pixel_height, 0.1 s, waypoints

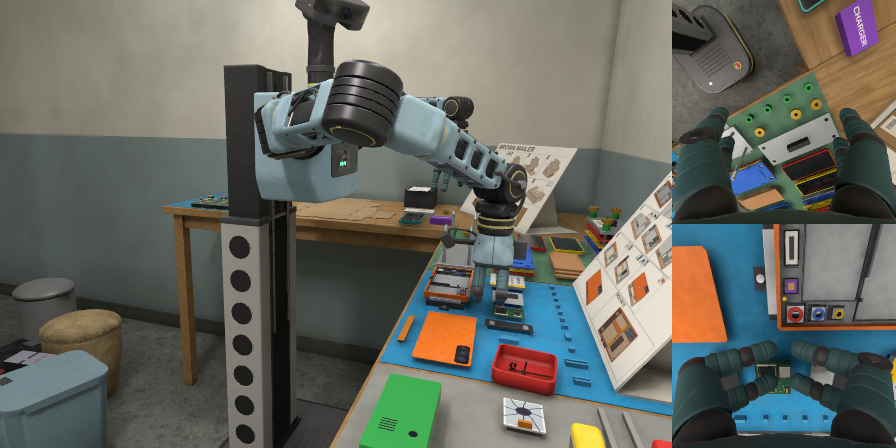R 276 310 763, 0 100 0, 34 0 94, 11, tips 19 -13 110, 19 14 110, -19 14 109, -19 -14 109. L 349 167 1343, 0 100 0, 76 0 65, 112, tips 19 66 131, 19 -66 131, -19 -66 131, -19 66 131. Base. Camera 321, 0 21 98, 100 -1 0

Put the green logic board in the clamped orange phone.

R487308004501499499499t500500500i500500500m500500500r500500500 L452184154500501499500i500500500m500500500r500500500 B500499500
